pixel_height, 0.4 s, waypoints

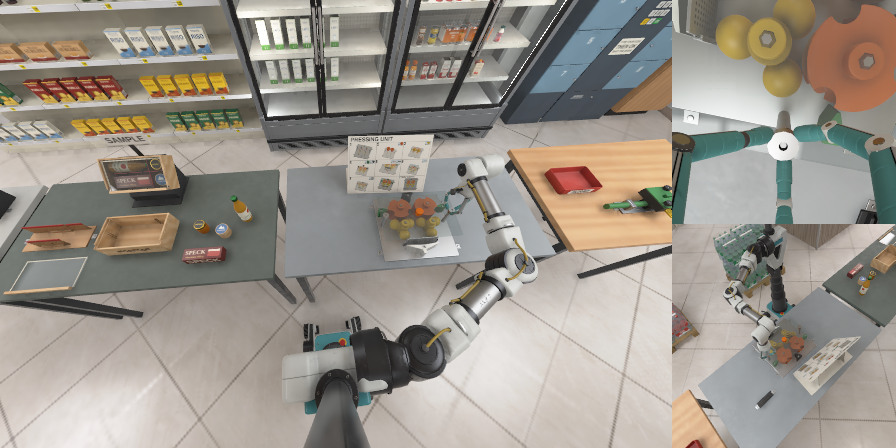R 543 898 571, 0 100 0, 23 0 97, 23, tips 0 -18 199, 15 8 199, -16 9 199. Base. Camera 1013, 0 87 48, 100 1 0

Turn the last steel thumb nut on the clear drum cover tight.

R451209116500623500485t500514495i478493492m519487492 B500499500
